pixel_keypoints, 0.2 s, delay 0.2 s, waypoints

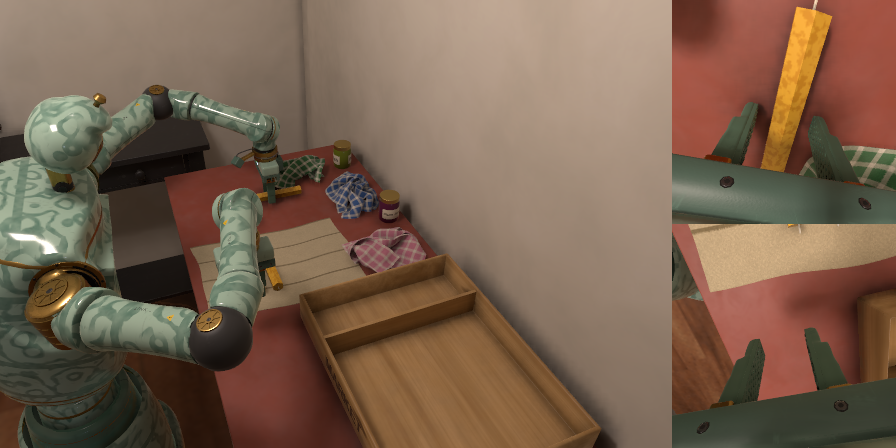R -178 143 1146, 2 80 60, 93 -23 28, 40. L -193 -88 1599, 1 80 60, -33 -56 76, 50. Base. Camera 906, -1 -80 -60

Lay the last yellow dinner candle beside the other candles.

R407534500 L429399500430445498436462503 B500500500
